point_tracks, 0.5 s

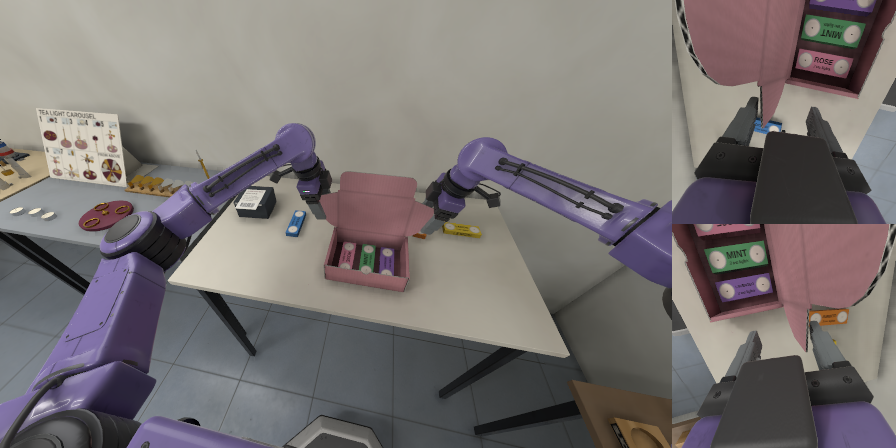R 247 -17 624, -17 53 83, 18 -81 55, 70. L -36 -56 663, 24 58 78, -18 82 -55, 70. Base. Head 11 44. Camera 600, 0 -72 -69
0: (452.5, 187.8, 0.524)
1: (426.8, 230.5, 0.599)
2: (425.6, 203.9, 0.649)
10: (308.7, 172.4, 0.569)
11: (319.1, 216.1, 0.638)
12: (325.7, 191.9, 0.688)
base: (0.000, 0.000, 0.000)
head: (0.194, 0.768)

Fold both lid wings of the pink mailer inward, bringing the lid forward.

0: (452.3, 187.9, 0.525)
1: (426.2, 219.7, 0.619)
2: (425.9, 213.8, 0.630)
10: (308.8, 172.3, 0.570)
11: (321.8, 206.1, 0.658)
12: (323.3, 200.7, 0.669)
base: (0.000, 0.000, 0.001)
